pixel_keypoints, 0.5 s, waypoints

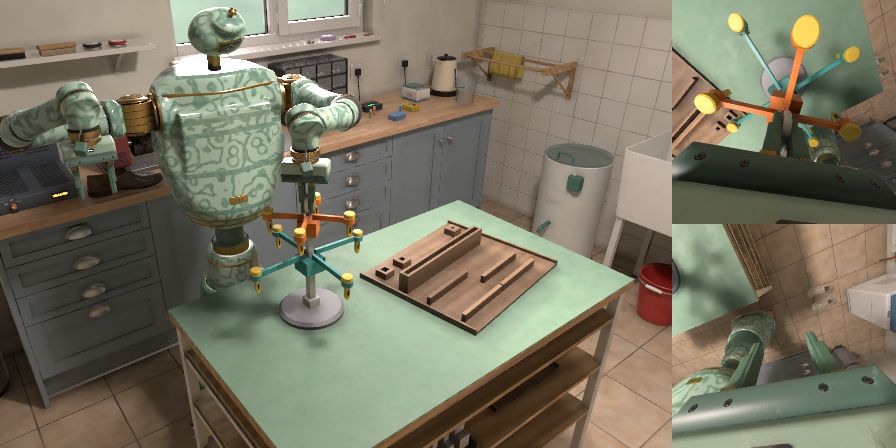R -561 -80 1314, 0 88 48, -88 23 -42, 60. L -69 -41 1357, 1 89 46, -99 -6 13, 8. Base. Camera 904, -1 -88 -47

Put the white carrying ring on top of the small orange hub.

R252376499 L469402498467470498475471498 B500500500
